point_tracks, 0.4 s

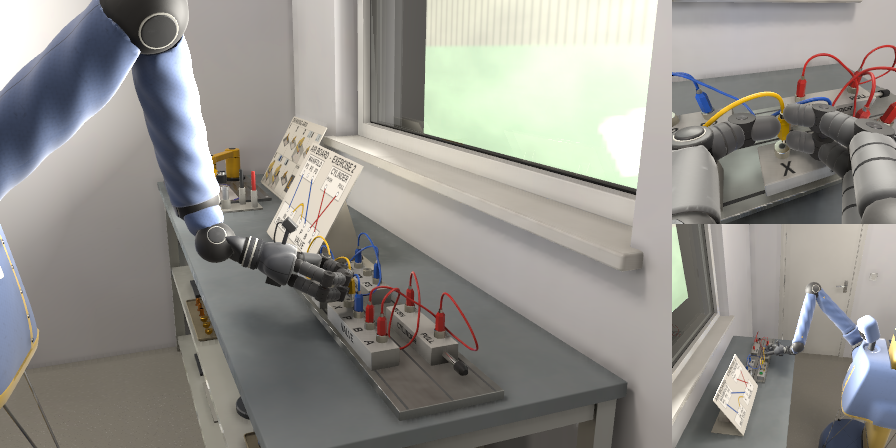R 25 110 1244, 95 29 11, 2 31 -95, 4, tips 0 -15 160, 15 9 161, -15 13 162. Base. Camera 538, -1 -96 -27
0: (287.8, 262.6, 1.231)
1: (347.6, 277.7, 1.255)
2: (348.0, 282.5, 1.232)
3: (0.000, -0.015, 0.160)
4: (0.015, 0.009, 0.161)
5: (-0.015, 0.013, 0.162)
base: (0.000, 0.000, 0.000)

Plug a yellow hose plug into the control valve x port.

0: (286.4, 262.5, 1.230)
1: (346.2, 277.8, 1.252)
2: (346.6, 281.9, 1.233)
3: (0.000, 0.001, 0.150)
4: (0.015, -0.003, 0.154)
5: (-0.015, -0.003, 0.153)
